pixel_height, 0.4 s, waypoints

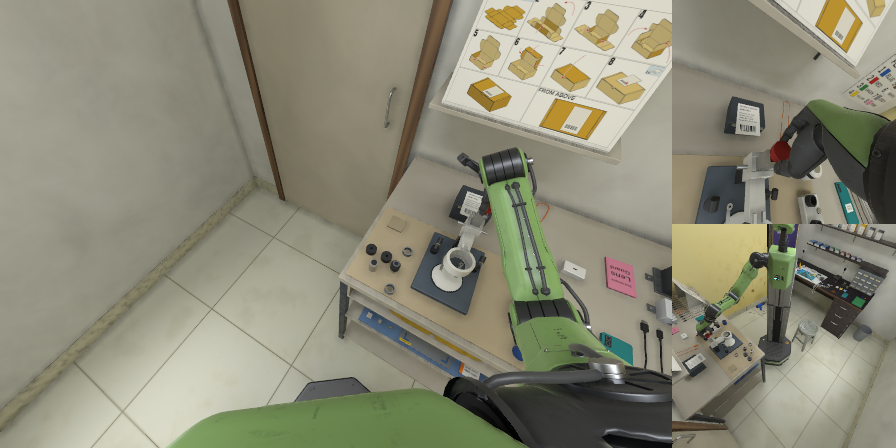R 400 554 447, 1 100 -1, 85 0 53, 16, tips 11 25 125, 18 68 125, 7 44 70, -10 42 62. Base. Camera 801, 0 82 58, 100 0 0

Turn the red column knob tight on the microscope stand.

R487205248500500500506t507495500i497506500m500500499r500500500 B500500500
